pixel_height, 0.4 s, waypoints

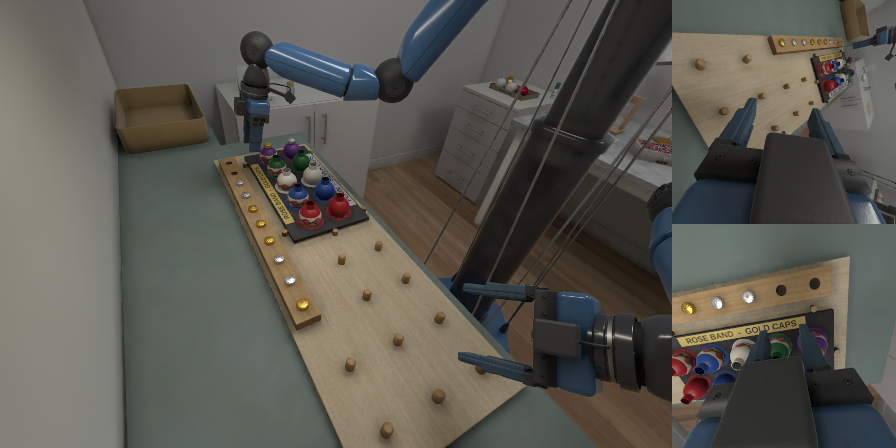R -200 395 758, -15 99 -8, -48 0 88, 42. L 202 345 209, -63 58 51, 13 -57 81, 75. Base. Camera 511, 4 66 75, 100 -7 0

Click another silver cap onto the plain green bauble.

R237163092499500500500 L473322167 B500500500
